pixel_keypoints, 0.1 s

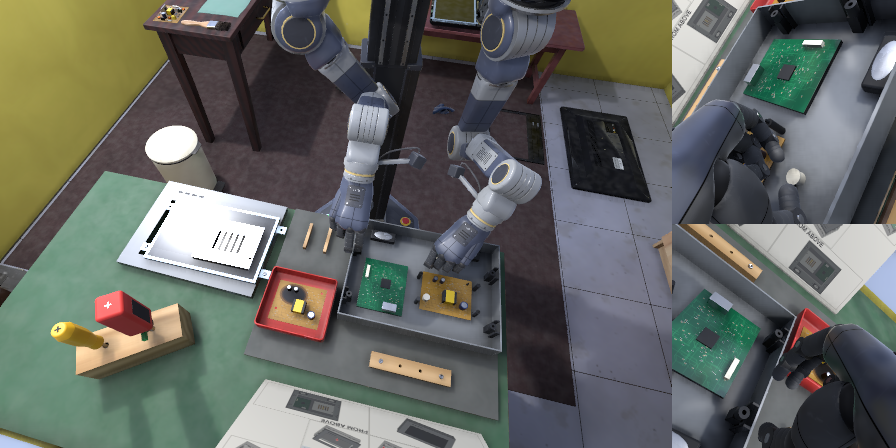R 45 24 726, 0 52 86, -24 83 -50, 39, tips 15 20 124, 23 74 126, 6 74 125, -10 40 66, -21 39 59. L 239 80 774, -1 51 86, 75 -57 34, 11, tips 18 -28 106, 18 -66 108, 7 -43 74, -10 -40 66, -22 -39 59. Base. Camera 1576, 1 -52 -86

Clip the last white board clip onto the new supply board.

R523468500522496502517535498t500500500i500500500m500500500r500500500l500500500 L616518520604548517595560518t500500500i501500500m500500500r500500499l500500500 B500500500
